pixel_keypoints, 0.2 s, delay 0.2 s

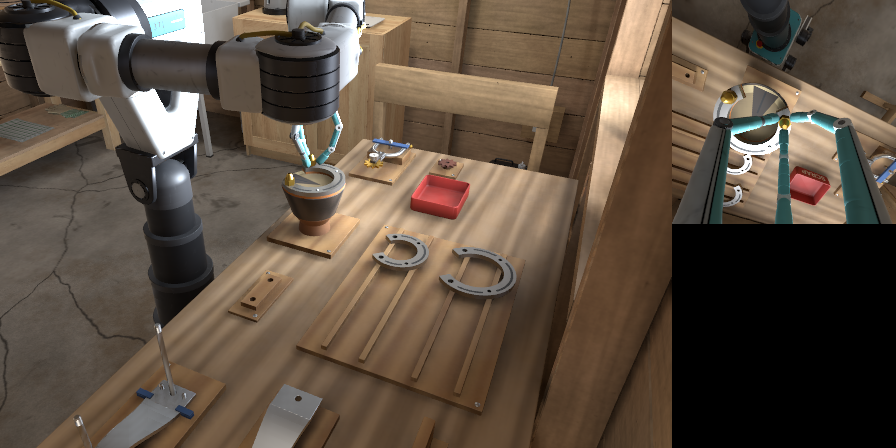R -52 -137 1121, -1 84 54, 50 -46 73, 19, tips 0 -15 200, 15 9 200, -14 8 200. Camera 630, 1 -84 -54

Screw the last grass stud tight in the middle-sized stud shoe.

R474319500474404506477398495t500516494i481489493m518490493
